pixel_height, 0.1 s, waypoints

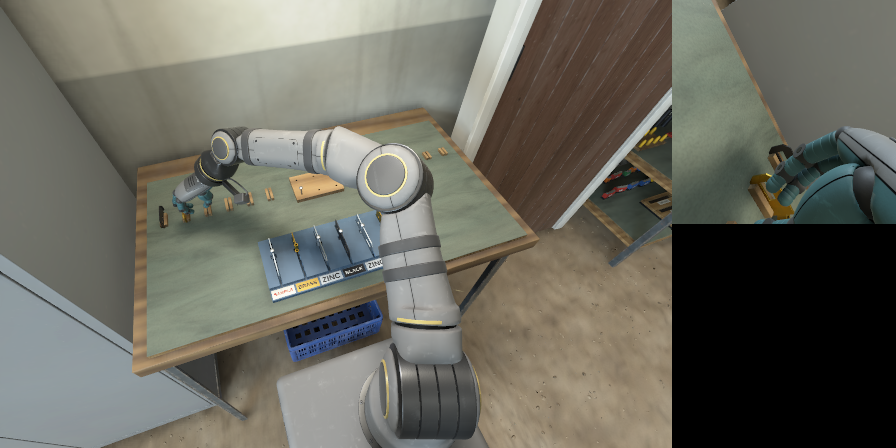R -307 561 485, -15 94 30, -94 -5 -33, 20, tips 12 23 105, 20 56 105, 6 56 105. Base. Camera 623, 0 79 61, 100 0 0

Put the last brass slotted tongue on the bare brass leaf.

R178202058503501503499t500500500i500500500m500500500 B500500500
